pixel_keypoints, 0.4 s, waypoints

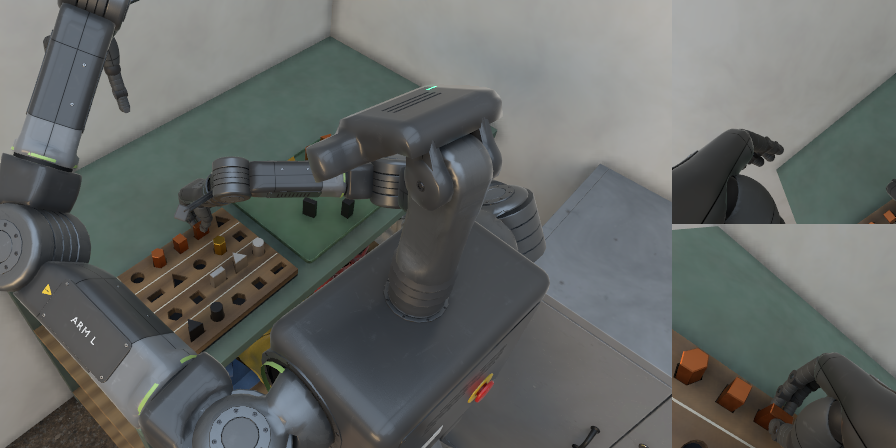R -286 0 1217, -6 66 75, -74 -54 41, 7, tips 15 37 123, 23 58 125, 6 58 125, -10 43 56, -22 42 51. L -348 -207 862, -7 65 75, 69 58 -44, 96, tips 15 12 123, 21 -106 124, 4 -106 125, -13 -107 122, -28 -104 102. Base. Camera 992, 7 -65 -75

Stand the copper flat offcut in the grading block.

R357440500369506499359493501t500499500i500502500m500502500r500500500l500500500 L248181501288320500249266500 B500500500
